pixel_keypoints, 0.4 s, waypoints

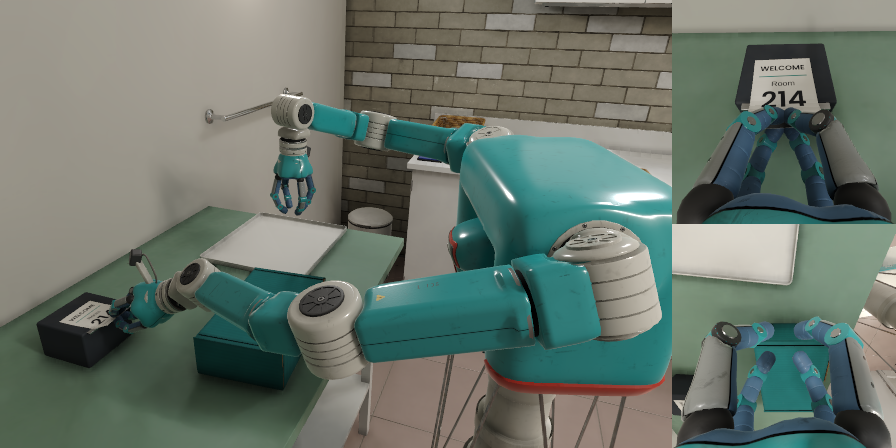R -96 -39 1098, -3 92 40, 50 36 -79, 30, tips 0 -22 123, 22 0 123, 0 22 123, -21 0 123. L -398 166 892, -85 30 43, -7 -87 48, 2, tips 0 7 123, 7 0 124, 0 -8 123, -7 0 124. Base. Camera 605, 2 -92 -40

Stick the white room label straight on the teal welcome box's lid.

R456396500451467503463479498t500500500i500500500m500500500r500500500 L332563468288590471287602474t500493496i489500494m501508496r511500494 B500500500
